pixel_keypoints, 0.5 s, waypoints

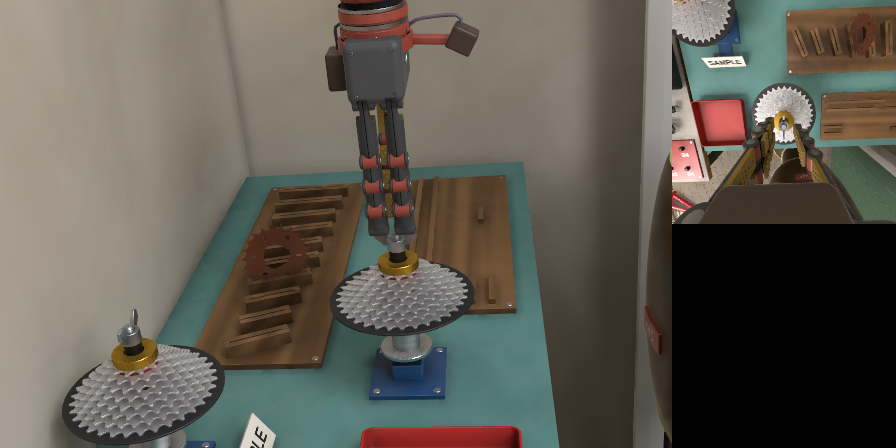R 56 -18 908, 12 90 43, 13 -44 89, 30. Base. Camera 577, -12 -90 -43

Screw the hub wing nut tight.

R546335511555519510561487510
